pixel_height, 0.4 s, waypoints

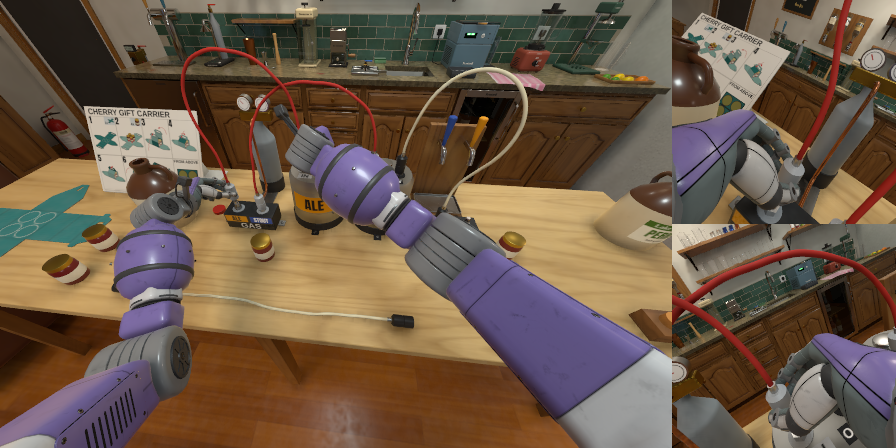R -91 287 578, -57 54 62, 71 -4 70, 21, tips 15 27 124, 24 63 125, 6 62 125, -10 43 56. L -318 409 536, 60 55 58, 67 5 -74, 20, tips 16 -28 124, 24 -64 125, 6 -63 126, -10 -43 56. Base. Head 0 46. Camera 543, 0 72 70, 100 0 0

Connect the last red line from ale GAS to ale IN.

R302151236500500500485t501517495i499493497m500492496r500500500 L230195114500500500485t501482495i499508497m500509496r500500500 B500500500
